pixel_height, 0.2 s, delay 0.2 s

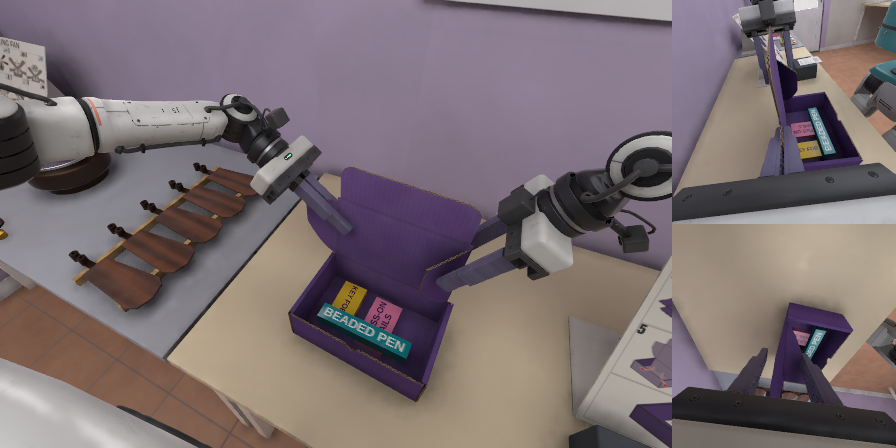R 181 394 295, -45 87 20, -42 -1 -91, 60. L 18 398 389, 72 57 -39, -48 0 -88, 3. Base. Camera 567, 0 71 70, 100 0 0

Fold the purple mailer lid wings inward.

R450264171501500500460 L345224170500500500497 B500500500
